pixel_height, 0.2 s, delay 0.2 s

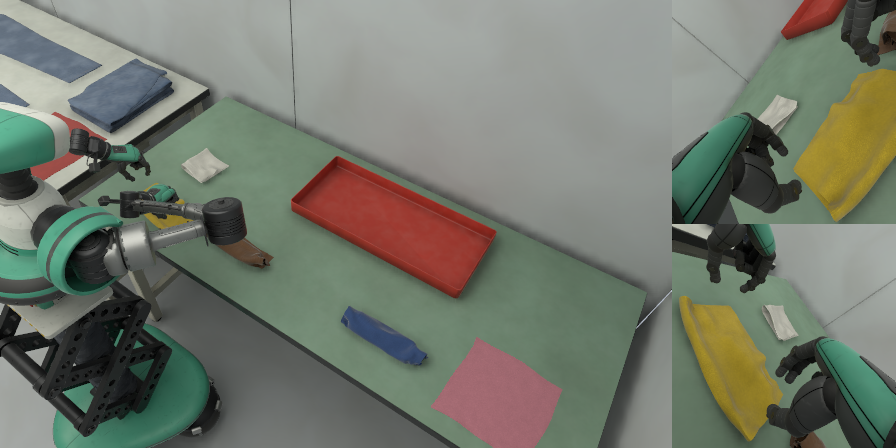R -499 1183 1076, 14 97 19, 16 -21 96, 34, tips 15 22 124, 23 72 125, 6 71 125, -10 40 66, -22 39 60. L -623 1188 1230, 10 99 9, -90 13 -42, 20, tips 15 -22 124, 15 -71 125, 6 -44 74, -10 -40 66, -21 -40 59. Base. Camera 1274, 2 76 65, 100 -3 0

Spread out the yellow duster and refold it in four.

R162206097496478498501t500500500i500500500m500500500r500500500l500500500 L145171095499524504501t500500500i500500500m500500500l500500500 B500500500
